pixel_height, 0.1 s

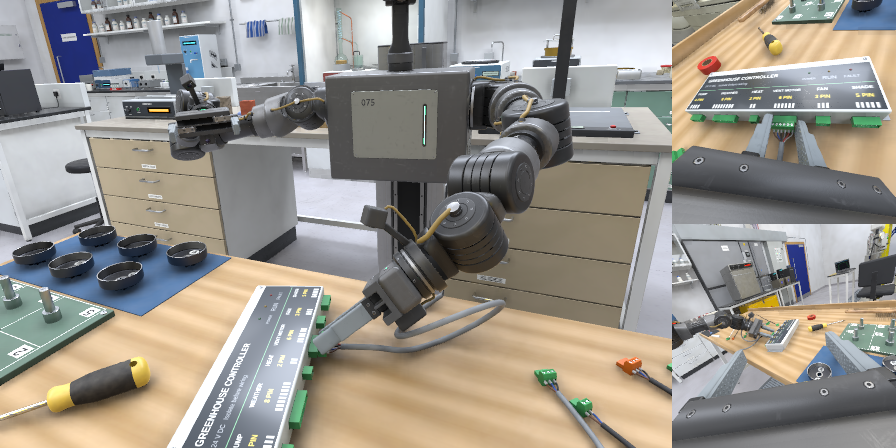R -266 140 886, 26 7 -96, -96 3 -26, 110. L -28 324 453, -82 55 -14, 11 39 91, 33. Camera 356, -2 37 93, 100 6 0

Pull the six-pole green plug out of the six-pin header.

R204131216 L331335033500500500484
